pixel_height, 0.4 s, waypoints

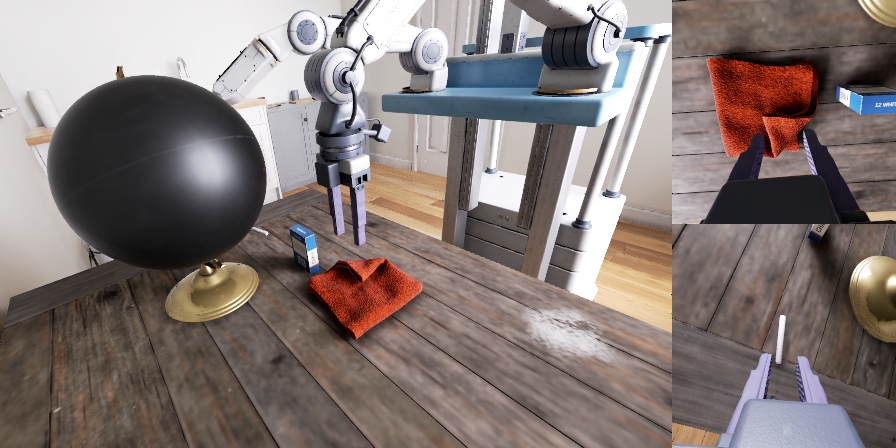R -265 298 747, 23 89 -40, -57 -21 -79, 25. L -2 264 467, 1 100 2, -65 -1 76, 41. Camera 381, -4 46 88, 100 9 0

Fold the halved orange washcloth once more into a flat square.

R244198083 L355246094514453492503
